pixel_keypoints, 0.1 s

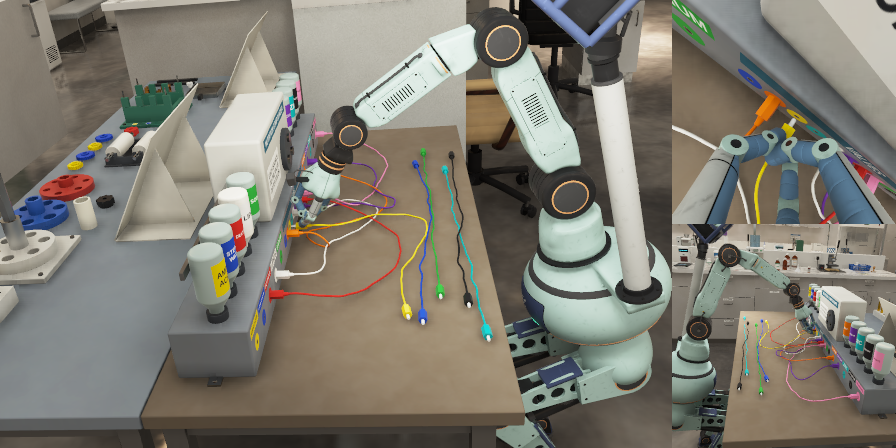R -75 -8 1536, -41 78 48, -9 -56 83, 6, tips 0 -6 145, -11 -6 127, -6 12 148. Base. Camera 767, -9 -88 -47

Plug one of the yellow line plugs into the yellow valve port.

R485431500465497502464491498t500512493i501500501m510485493
